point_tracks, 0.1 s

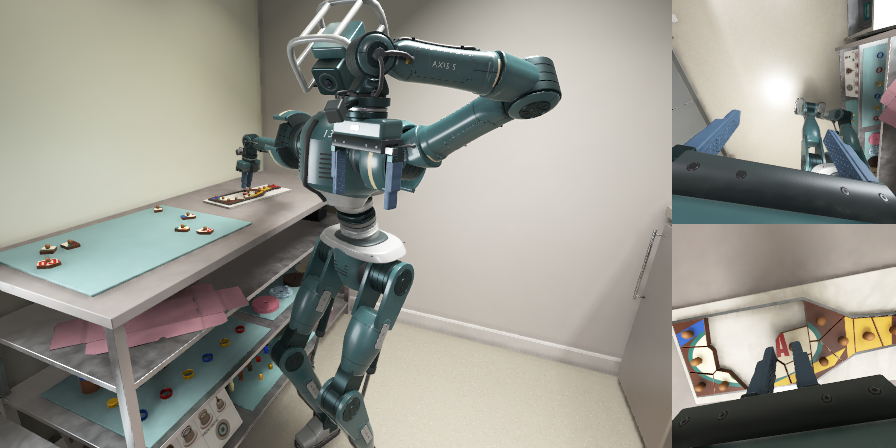R -417 -180 1778, -20 89 41, 51 -26 82, 22. L 44 -50 632, -3 95 32, -65 -26 71, 110. Base. Camera 1335, 3 -95 -32
0: (248.0, 159.4, 1.729)
1: (242.0, 185.0, 1.761)
2: (248.3, 183.3, 1.796)
10: (365.7, 117.2, 0.594)
11: (336.1, 185.0, 0.678)
12: (391.8, 201.1, 0.586)
base: (0.000, 0.000, 0.000)

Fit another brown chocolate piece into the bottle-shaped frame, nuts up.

0: (241.4, 159.0, 1.698)
1: (235.7, 185.0, 1.732)
2: (242.9, 183.4, 1.764)
10: (365.6, 117.3, 0.593)
11: (336.0, 185.1, 0.678)
12: (391.7, 201.2, 0.586)
